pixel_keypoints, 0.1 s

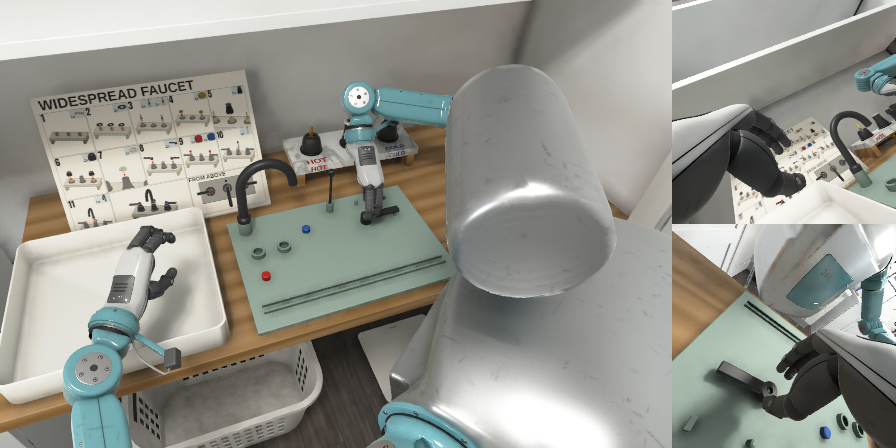R 72 -41 992, -2 73 69, 15 68 -72, 36, tips 16 21 124, 21 72 125, 4 73 126. L -275 54 751, 14 -20 97, 7 98 20, 40, tips 15 -19 124, 21 -75 125, 4 -74 125. Base. Camera 709, 2 -73 -69

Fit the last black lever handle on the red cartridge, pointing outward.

R536405504529459506535487501t500500500i500500500m500500500 L290582500335575501330519500t500501500i500500500m500500500 B500500500
